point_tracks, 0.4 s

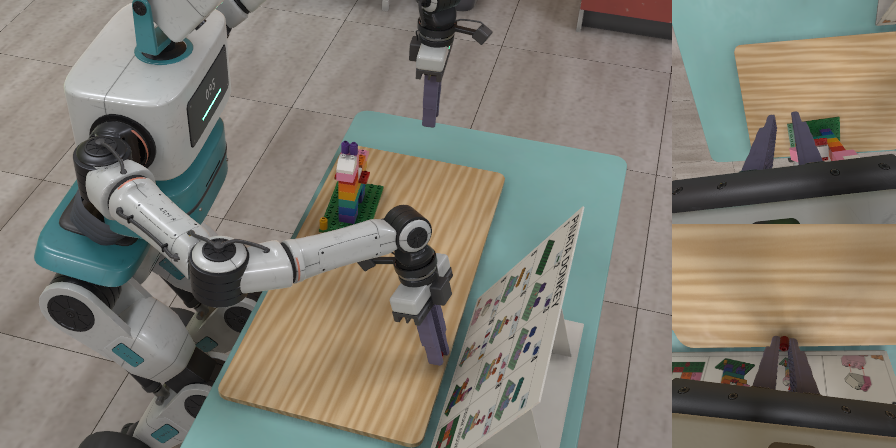R 172 217 1744, 24 81 54, 48 -58 66, 14. L 179 -205 1956, 0 75 66, -24 64 -73, 24. Base. Camera 1348, 0 -75 -66
0: (423.3, 296.6, 1.680)
1: (432.8, 358.4, 1.733)
2: (441.3, 344.9, 1.756)
10: (433.6, 59.8, 1.877)
11: (427.6, 120.9, 1.940)
12: (431.7, 107.6, 1.972)
base: (0.000, 0.000, 0.000)

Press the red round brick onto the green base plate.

0: (408.6, 281.5, 1.667)
1: (419.8, 342.8, 1.722)
2: (426.6, 332.0, 1.740)
